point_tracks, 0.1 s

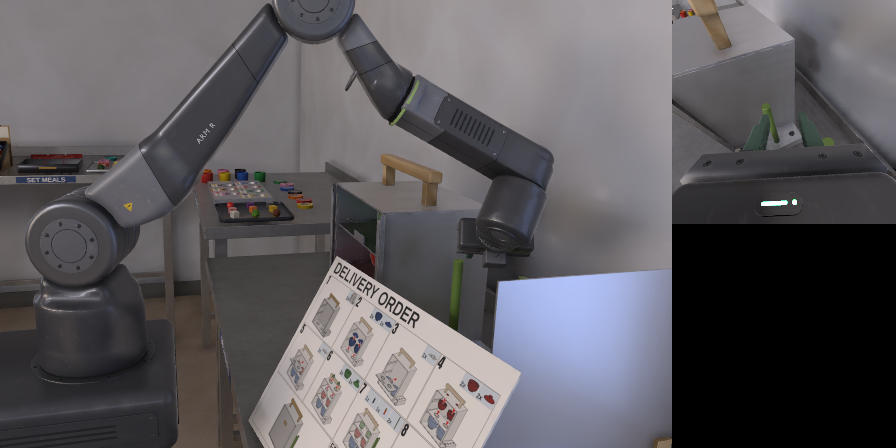R 254 48 1013, 9 28 96, 99 5 -11, 40. Base. Camera 1306, 3 -97 -24
0: (496.0, 232.5, 0.898)
1: (466.0, 250.1, 1.016)
2: (502.1, 252.1, 1.010)
base: (0.000, 0.000, 0.000)

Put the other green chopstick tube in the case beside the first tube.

0: (509.3, 224.7, 0.881)
1: (479.9, 243.4, 1.000)
2: (517.0, 245.9, 0.991)
